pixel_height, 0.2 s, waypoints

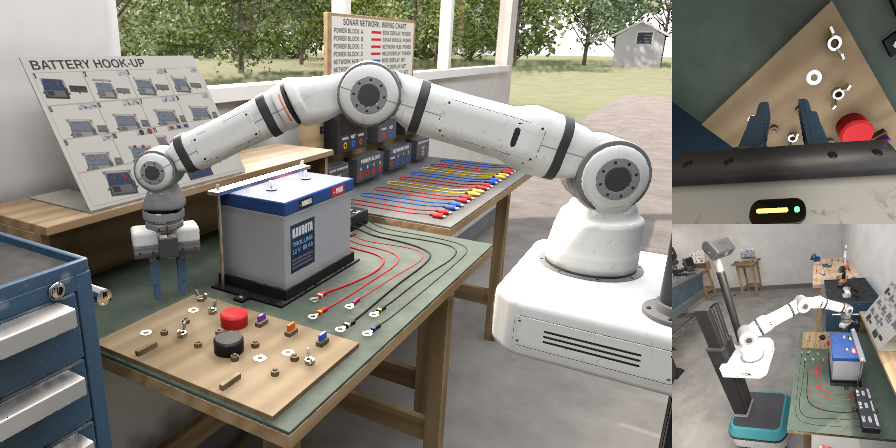R -297 422 954, 0 100 0, 92 0 38, 31. Base. Camera 487, 0 30 96, 100 -1 0

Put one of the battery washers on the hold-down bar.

R178283072500479500500 B500500500
